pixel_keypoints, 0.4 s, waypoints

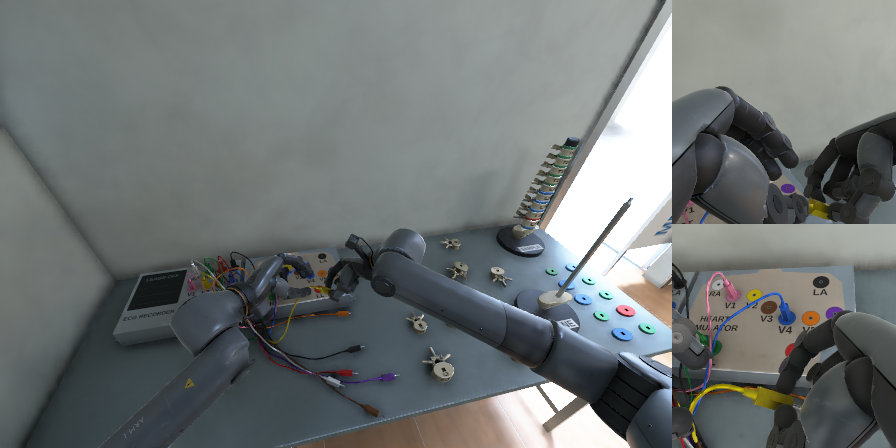R -16 162 648, -62 77 18, -7 -28 96, 0, tips 17 34 107, 25 57 109, 6 45 64, -14 43 56. L -66 123 595, 68 35 65, 8 84 -53, 23, tips 17 -27 124, 25 -66 125, 6 -67 125, -13 -40 67. Base. Camera 668, 0 -80 -61

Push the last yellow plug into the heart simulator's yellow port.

R524544501492604506492599495t501506498i499494497m500500500r500500500 L422570545472602522472575523t500500500i500500500m500500500r500500500 B500500500
